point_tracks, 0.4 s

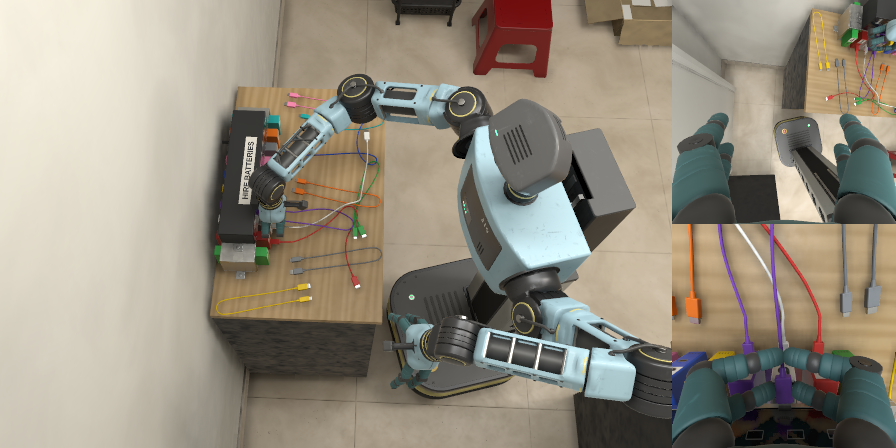R -160 -5 1722, 1 40 91, -4 91 -40, 0, tips 19 -7 108, 19 7 108, -19 14 107, -19 -15 107. L 133 252 1287, -32 24 91, -1 -97 25, 112, tips 19 66 131, 19 -66 131, -19 -66 131, -19 66 131. Base. Camera 2435, -1 -40 -92
0: (270.4, 201.5, 1.612)
1: (275.4, 217.7, 1.726)
2: (274.8, 224.5, 1.718)
3: (0.019, -0.007, 0.108)
4: (0.019, 0.007, 0.108)
5: (-0.019, 0.014, 0.107)
6: (-0.019, -0.015, 0.107)
10: (429.1, 345.0, 1.177)
11: (400.4, 316.1, 1.303)
12: (403.0, 383.3, 1.270)
13: (0.019, 0.066, 0.131)
14: (0.019, -0.066, 0.131)
15: (-0.019, -0.066, 0.131)
16: (-0.019, 0.066, 0.131)
base: (0.000, 0.000, 0.000)

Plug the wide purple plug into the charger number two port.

0: (270.4, 202.0, 1.615)
1: (275.6, 218.1, 1.729)
2: (275.0, 224.9, 1.721)
4: (0.019, 0.006, 0.108)
5: (-0.019, 0.014, 0.108)
6: (-0.019, -0.014, 0.107)
10: (428.7, 344.7, 1.177)
11: (400.1, 315.9, 1.303)
12: (402.7, 383.1, 1.270)
